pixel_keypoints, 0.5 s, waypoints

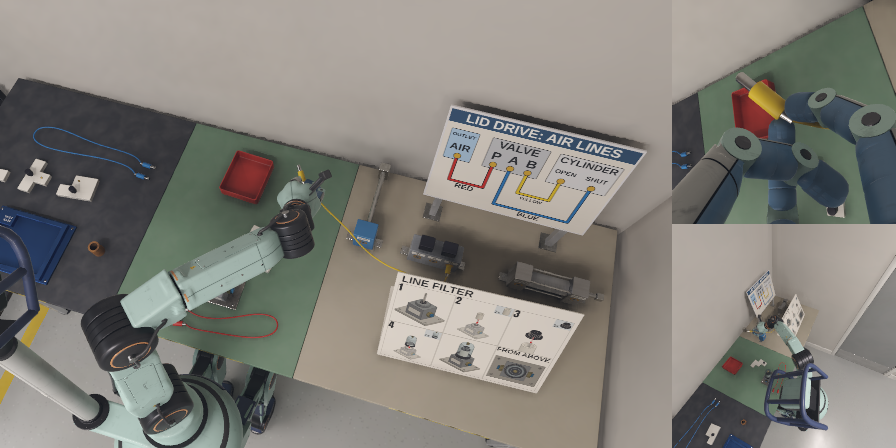R -78 -95 1219, 2 -45 89, 32 85 42, 16, tips 0 28 101, 11 3 144, -8 3 143. Base. Camera 1408, 0 -38 -92

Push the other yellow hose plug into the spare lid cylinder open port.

R462470500464430501469446499t500500500i482497490m517498491 B499477500
